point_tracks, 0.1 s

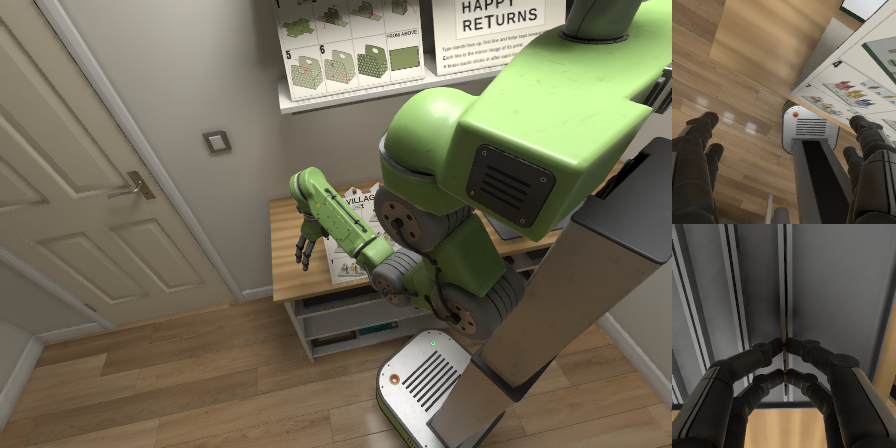R 718 -98 1189, 10 68 73, 17 71 -69, 0, tips 19 -6 146, 18 7 146, -18 7 146, -18 -6 146. L -42 80 914, 10 68 72, 79 -49 36, 126, tips 18 74 147, 18 -74 147, -18 -74 147, -18 74 147. Base. Camera 932, -10 -68 -73
0: (527.4, 173.9, 1.102)
1: (514.9, 196.5, 1.196)
2: (517.8, 199.8, 1.182)
3: (0.019, -0.006, 0.146)
4: (0.018, 0.007, 0.146)
5: (-0.018, 0.007, 0.146)
6: (-0.018, -0.006, 0.146)
10: (315.6, 222.2, 0.827)
11: (340.2, 236.9, 0.940)
12: (301.3, 262.1, 0.888)
13: (0.018, 0.074, 0.147)
14: (0.018, -0.074, 0.147)
15: (-0.018, -0.074, 0.147)
16: (-0.018, 0.074, 0.147)
base: (0.000, 0.000, 0.000)

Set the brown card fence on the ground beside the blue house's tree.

0: (526.8, 173.8, 1.101)
1: (514.4, 196.4, 1.195)
2: (517.4, 199.7, 1.181)
3: (0.019, 0.006, 0.140)
4: (0.018, -0.011, 0.136)
5: (-0.018, -0.011, 0.137)
6: (-0.018, 0.012, 0.137)
10: (314.4, 222.8, 0.827)
11: (339.2, 237.4, 0.940)
12: (300.3, 262.7, 0.888)
base: (-0.007, -0.013, 0.000)
